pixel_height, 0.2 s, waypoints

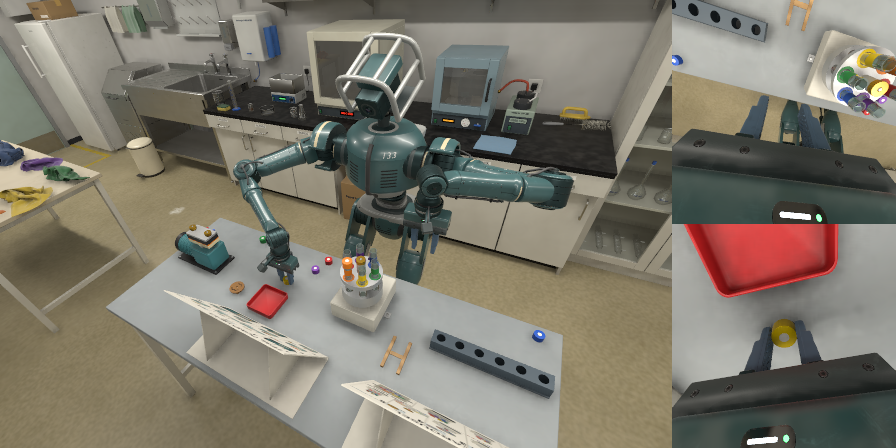R -261 926 837, -1 100 0, -88 -1 48, 30. L 191 628 663, 0 100 0, -89 0 46, 41. Base. Camera 943, -5 63 78, 100 8 0

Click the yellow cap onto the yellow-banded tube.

R285273046500497500471 L430250300500493500500 B500500500
